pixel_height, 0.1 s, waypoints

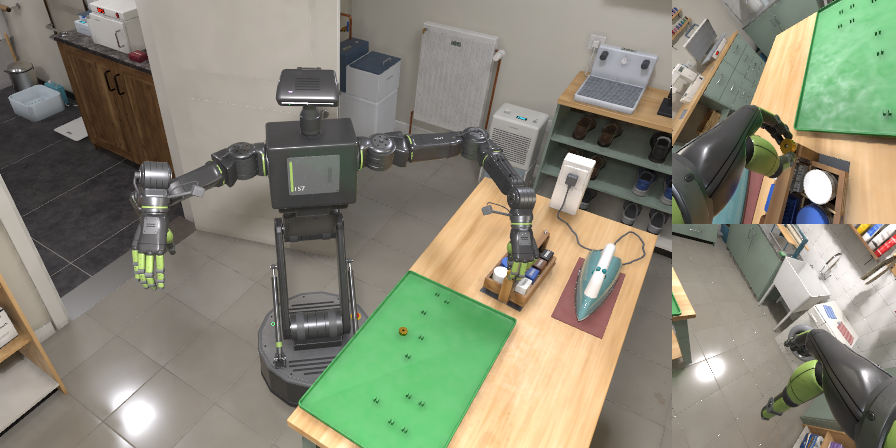R -409 906 920, 0 100 0, -4 0 -100, 96, tips 15 -12 123, 21 106 124, 4 106 125, -13 107 122, -28 104 102. L 530 1127 1131, 0 100 0, -3 0 100, 18, tips 16 -31 123, 24 -64 125, 6 -63 124, -9 -41 57, -21 -40 52. Base. Camera 1256, 0 64 77, 100 0 0

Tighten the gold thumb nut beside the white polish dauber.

R164266350500500500500t500500500 L512271130498582500485t500489497i498509497m499506498r500500500l500498498 B500500500
